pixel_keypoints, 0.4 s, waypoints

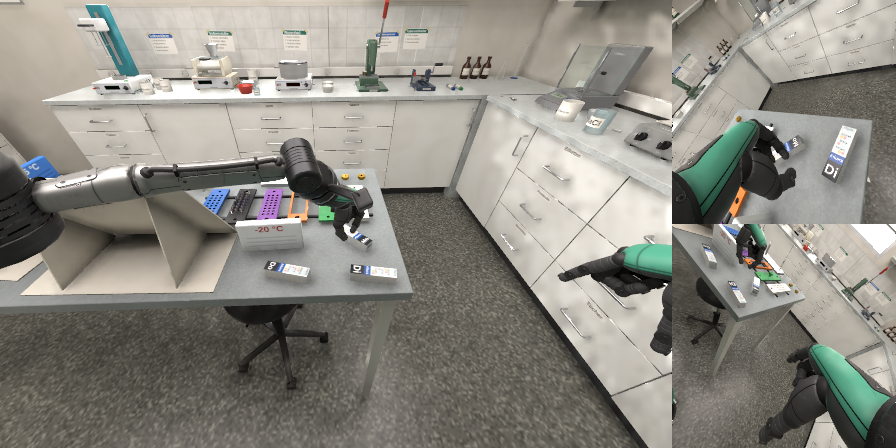R 393 119 349, 0 76 66, -38 -61 70, 72, tips 15 -12 123, 15 105 124, 6 44 74, -10 40 67, -21 39 60. L 27 18 533, 0 76 65, -64 50 -58, 6, tips 16 -31 122, 17 -61 123, 6 -43 72, -10 -40 64, -21 -39 58. Base. Head 3 36. Camera 1343, 0 -75 -66

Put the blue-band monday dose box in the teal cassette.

R847536500812667495734582504t500500500i500500500m500500500r500500500l500500500 L521432648513502621524488636t498513502i498485503m500500502r500500501l500500501
